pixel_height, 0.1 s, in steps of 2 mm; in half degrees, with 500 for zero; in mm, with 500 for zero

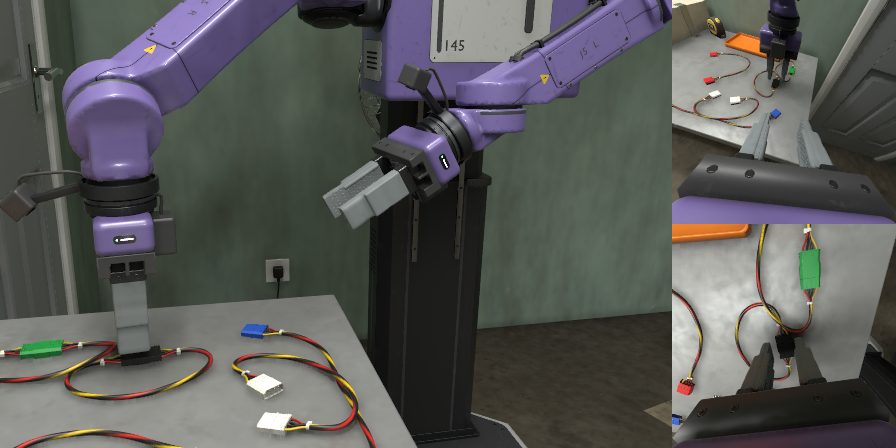R -195 281 583, 0 100 0, -32 0 95, 31. L 11 188 699, -80 50 -33, -37 0 93, 40. Camera 1115, 0 28 96, 100 -1 0

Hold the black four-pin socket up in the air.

R136345408500499500500 L344207463
